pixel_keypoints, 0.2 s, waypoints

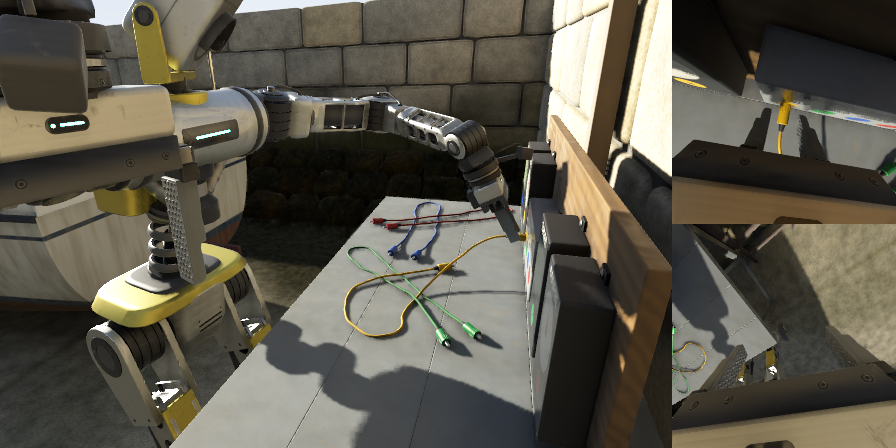R -142 46 256, 4 93 36, -66 30 -69, 110. L 356 15 850, 50 85 14, -36 35 -87, 36. Base. Camera 422, -4 -93 -36

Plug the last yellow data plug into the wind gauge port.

R209304500 L638420498666505499665490500 B500500500
